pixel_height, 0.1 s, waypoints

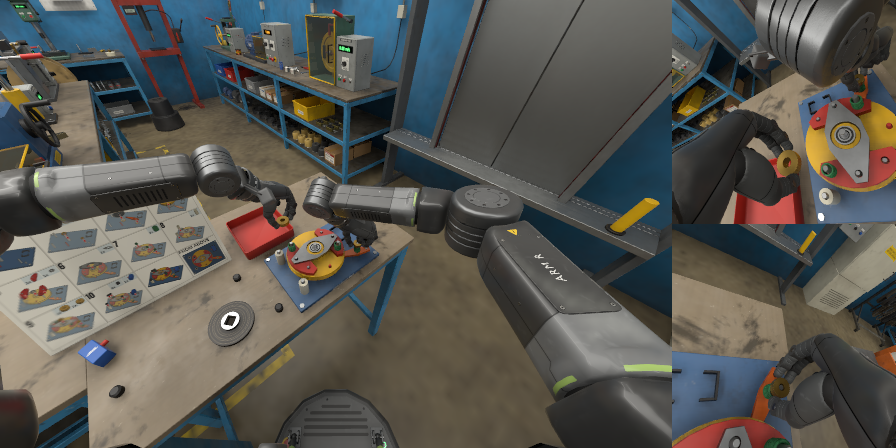R 66 511 430, -1 100 2, 98 1 19, 23, tips 15 27 124, 24 66 125, 6 65 124, -10 43 56, -22 42 51. L -142 413 425, 0 100 0, -56 0 -83, 27, tips 15 -26 124, 23 -68 125, 6 -67 125, -10 -43 56, -22 -42 51. Base. Head 0 45. Camera 578, 0 71 70, 100 0 0

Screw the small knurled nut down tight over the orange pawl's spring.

R357241067498392497499t500500501i500500500m500500500r500500500l501499501 L281219166500501500486t501486496i499506499m500507497r500500500l501501501 B500500500 E499500
